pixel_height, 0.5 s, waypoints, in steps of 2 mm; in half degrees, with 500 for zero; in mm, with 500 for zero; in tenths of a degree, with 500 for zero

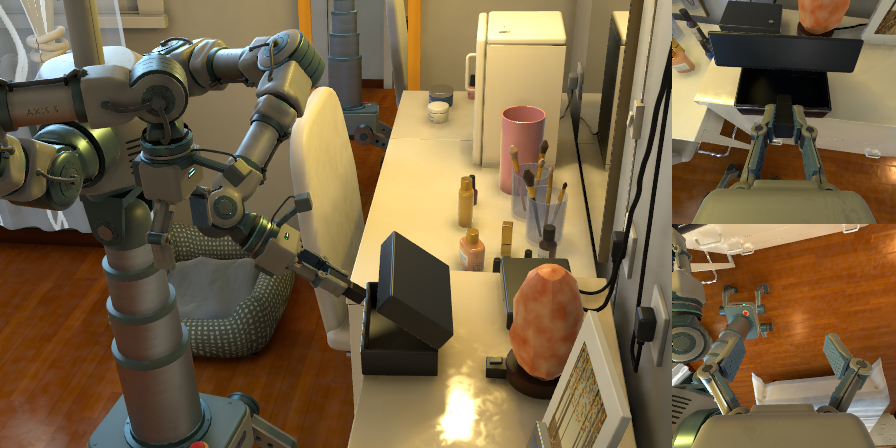R -229 567 919, 0 100 0, -30 0 -95, 96. L -40 759 1101, 81 59 -6, -7 0 -100, 20. Base. Camera 1729, -3 51 86, 100 5 0

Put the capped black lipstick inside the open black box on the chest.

R185245581 L376305460500500499480 B500500500
